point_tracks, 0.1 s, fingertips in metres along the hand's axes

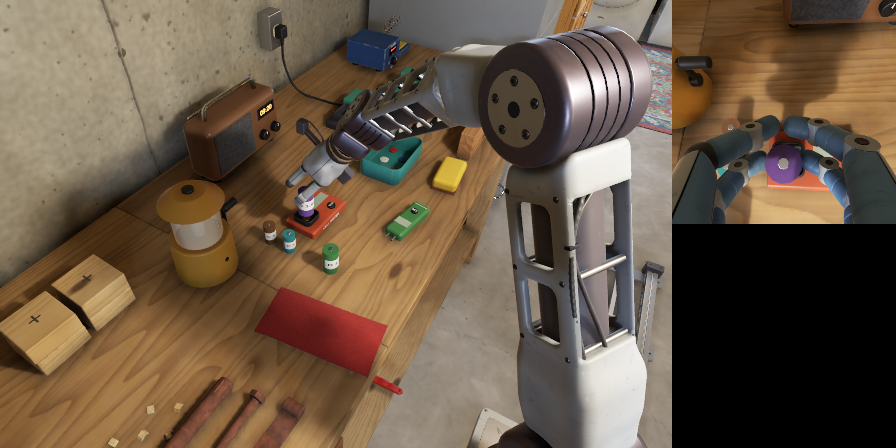R -74 -77 950, -53 37 77, 50 -59 63, 2, tips 18 -10 144, 18 8 142, -18 21 146, -18 -22 147. Camera 722, 1 -72 -70
0: (329.3, 157.5, 0.859)
1: (296.0, 188.2, 0.943)
2: (302.0, 182.4, 0.957)
3 thumb: (0.018, -0.010, 0.144)
4 index: (0.018, 0.008, 0.142)
5 middle: (-0.018, 0.021, 0.146)
6 ring: (-0.018, -0.022, 0.147)

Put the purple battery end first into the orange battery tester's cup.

0: (328.7, 158.1, 0.861)
1: (295.5, 188.5, 0.946)
2: (301.4, 182.7, 0.960)
3 thumb: (0.018, -0.010, 0.143)
5 middle: (-0.018, 0.008, 0.142)
6 ring: (-0.018, -0.008, 0.142)
